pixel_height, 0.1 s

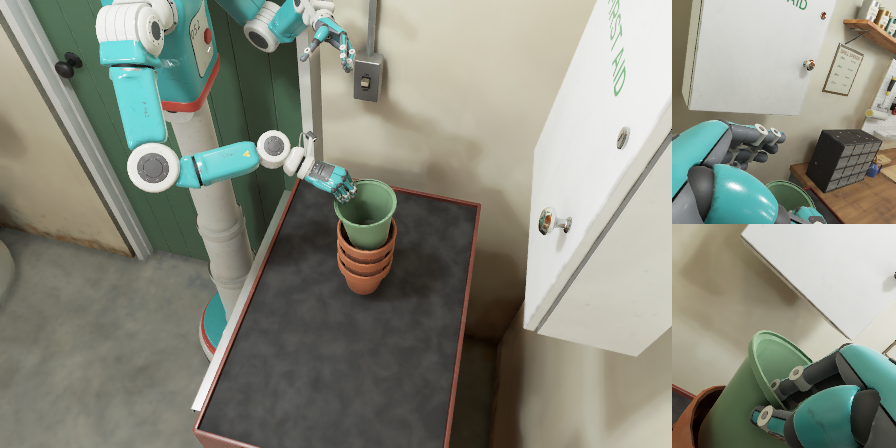R 25 754 638, 55 84 -2, 73 -49 -47, 0, tips 11 23 83, 14 34 83, 3 32 82, -8 29 81, -18 30 73. L -22 558 767, -33 28 -90, -91 14 38, 63, tips 10 8 81, 14 -69 82, 3 -70 83, -8 -70 80, -19 -69 68. Camera 1015, 0 80 60, 100 0 0

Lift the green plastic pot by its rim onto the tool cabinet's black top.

R350180290500500500499t499509497i499495498m500499500r500500500l499501500 L323059457500500500500
